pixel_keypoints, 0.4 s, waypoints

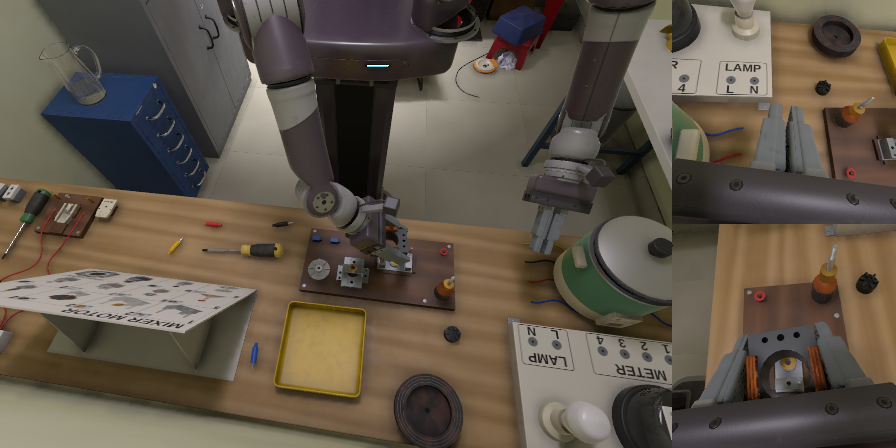R 132 42 686, 74 41 54, -7 83 -55, 58. L 374 40 609, -21 96 18, -95 -24 19, 7. Base. Camera 738, -4 -50 -87

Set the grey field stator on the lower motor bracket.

R530501529572514511570558526 L724435500692527501711534499 B500500500
